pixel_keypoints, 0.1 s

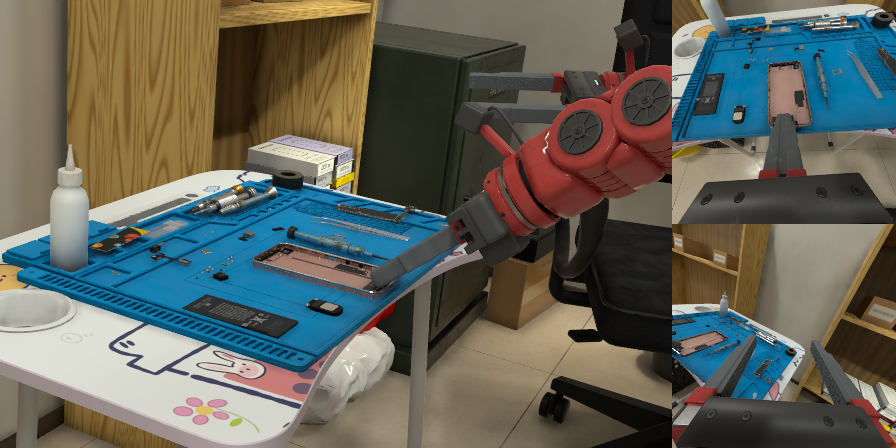R 170 -149 1074, -100 -4 2, 4 -51 86, 80. L 48 47 882, -74 46 49, 42 -24 87, 0. Camera 337, 10 -94 -31

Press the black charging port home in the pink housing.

R748313500 L651497503553579505543590501
